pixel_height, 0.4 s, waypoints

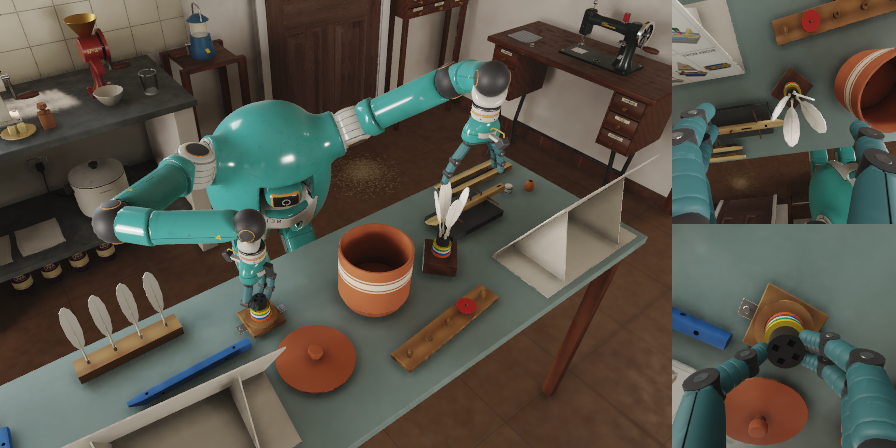R -180 933 833, 0 100 2, 40 -1 92, 26, tips 0 -22 145, 12 22 146, -12 21 146. L 327 689 1020, 0 100 1, -92 0 -40, 126, tips 0 75 145, 12 -74 147, -12 -74 147. Base. Camera 1007, 0 64 77, 100 0 0

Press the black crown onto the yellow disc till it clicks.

R258300070500500500485t500515495i500487496m500488496 L471171318 B500500500
